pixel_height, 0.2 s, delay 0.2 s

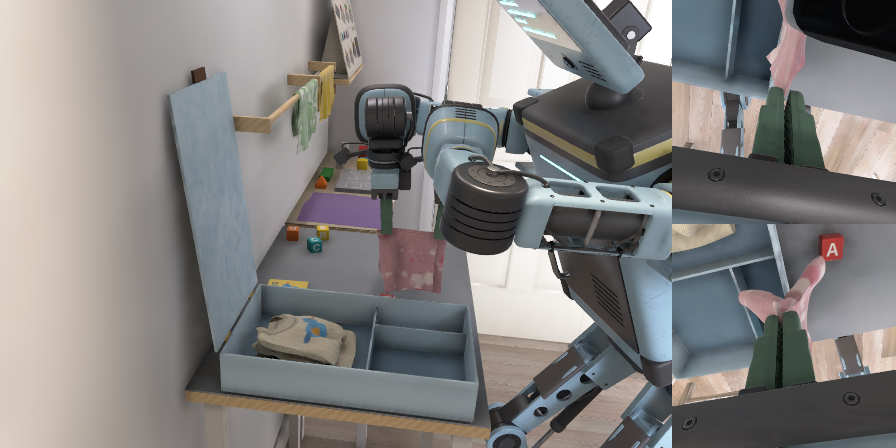R 111 424 1027, 8 100 -1, 13 0 99, 2. L 210 425 1014, -6 100 1, 13 -1 99, 3. Base. Camera 648, 1 38 92, 100 -4 0

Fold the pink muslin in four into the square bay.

R386225224500500500498 L439230223500500500502 B508534501
